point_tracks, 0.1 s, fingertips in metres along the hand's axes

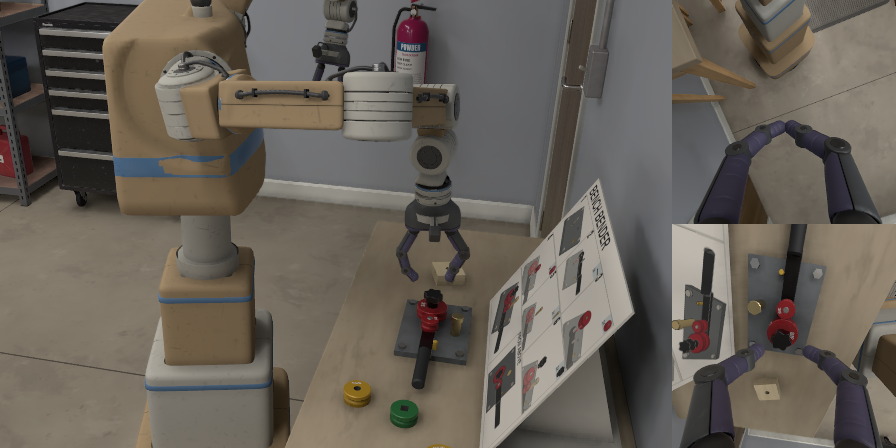R 166 87 1279, 5 87 49, -99 -1 12, 44, tips 0 -31 146, 0 30 146. L -25 -305 1864, -15 96 23, -86 -24 46, 0, tips 0 8 145, 0 -5 146. Base. Camera 1599, 1 -90 -43
0: (431.7, 212.1, 1.221)
1: (449.3, 273.3, 1.276)
2: (411.9, 272.5, 1.283)
3 thumb: (0.000, -0.031, 0.146)
4 index: (0.000, 0.030, 0.146)
10: (332.3, 54.3, 1.836)
11: (321.9, 101.8, 1.868)
12: (328.6, 103.1, 1.859)
13 thumb: (0.000, 0.008, 0.145)
14 index: (0.000, -0.005, 0.146)
base: (0.000, 0.000, 0.000)

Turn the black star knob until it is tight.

0: (419.2, 208.8, 1.182)
1: (443.9, 266.4, 1.245)
2: (403.2, 267.6, 1.256)
3 thumb: (0.000, -0.033, 0.146)
4 index: (0.000, 0.033, 0.146)
10: (332.3, 53.9, 1.834)
11: (321.9, 101.5, 1.867)
12: (328.6, 102.8, 1.858)
13 thumb: (0.000, 0.006, 0.144)
14 index: (0.000, -0.002, 0.144)
